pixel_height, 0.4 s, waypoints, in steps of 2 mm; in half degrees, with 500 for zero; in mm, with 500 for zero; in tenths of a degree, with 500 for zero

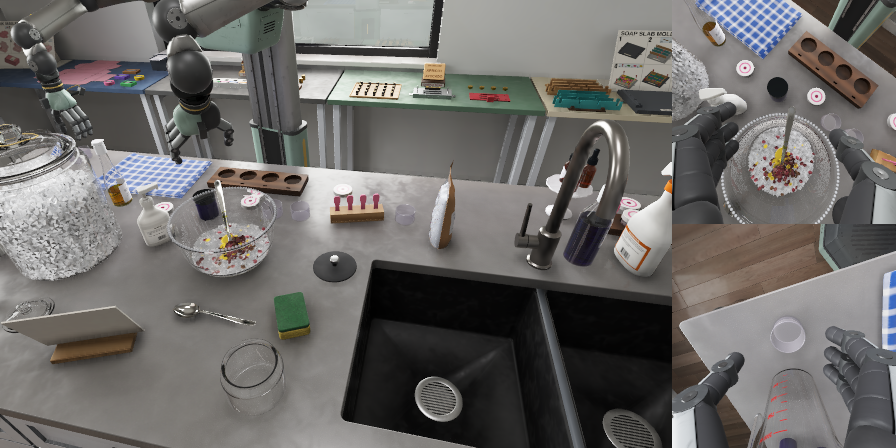R -949 583 1316, -1 100 0, 91 1 -42, 87, tips 0 -53 145, 23 52 147, 0 52 147, -23 52 147. L -320 413 833, -23 85 46, 91 2 41, 99, tips 0 59 145, 23 -58 147, 0 -57 147, -23 -58 146. Base. Camera 1597, -2 62 79, 100 3 0

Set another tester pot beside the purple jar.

R076139491500500500490t500506500i500496500m500496500r500496500 L201144592500500500501t500501500i500500500m500500500r500500500 B500500500
